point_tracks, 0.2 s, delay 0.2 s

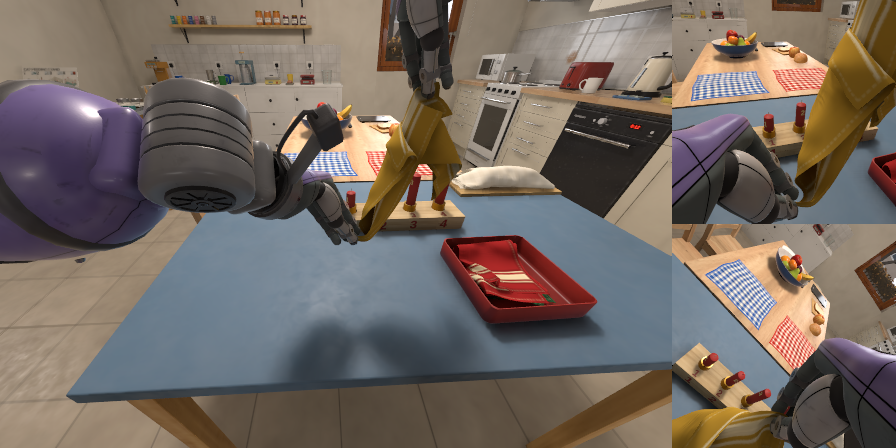R 112 -170 287, 27 78 56, -5 -57 82, 0, tips 16 42 123, 21 56 125, 4 55 125, -13 51 122. L 22 10 342, 56 65 51, 6 58 -81, 0, tips 12 -37 125, 20 -49 125, 4 -46 124, -13 -47 122. Base. Camera 337, 0 -82 -57
0: (418.3, -55.4, 0.220)
1: (428.3, 86.2, 0.279)
2: (422.3, 84.9, 0.295)
3: (0.016, 0.042, 0.123)
4: (0.021, 0.056, 0.125)
5: (0.004, 0.055, 0.125)
6: (-0.013, 0.051, 0.122)
10: (297.6, 166.7, 0.281)
11: (350.8, 233.8, 0.334)
12: (349.2, 225.7, 0.350)
13: (0.012, -0.037, 0.125)
14: (0.020, -0.049, 0.125)
15: (0.004, -0.046, 0.124)
16: (-0.013, -0.047, 0.122)
base: (0.000, 0.000, 0.000)

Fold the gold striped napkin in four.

0: (387.3, -51.3, 0.229)
1: (409.1, 82.7, 0.288)
2: (404.4, 81.5, 0.304)
3: (0.017, 0.051, 0.120)
4: (0.020, 0.048, 0.122)
5: (0.005, 0.052, 0.124)
10: (309.8, 181.7, 0.297)
11: (367.6, 238.1, 0.344)
12: (365.3, 230.0, 0.361)
13: (0.016, -0.056, 0.119)
14: (0.019, -0.039, 0.121)
15: (0.004, -0.045, 0.124)
